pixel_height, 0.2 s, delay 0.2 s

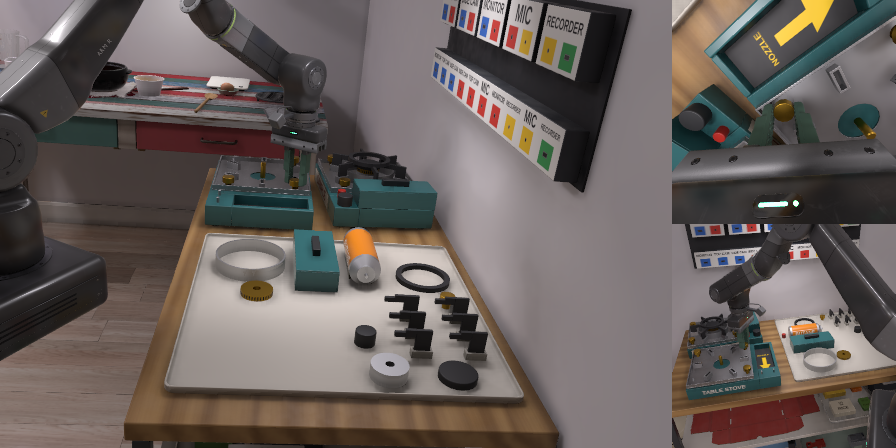R -44 450 1306, 0 100 0, -90 0 43, 24. Base. Camera 532, 4 39 92, 100 -10 0

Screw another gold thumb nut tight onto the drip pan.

R295177082499502500515 B500500500
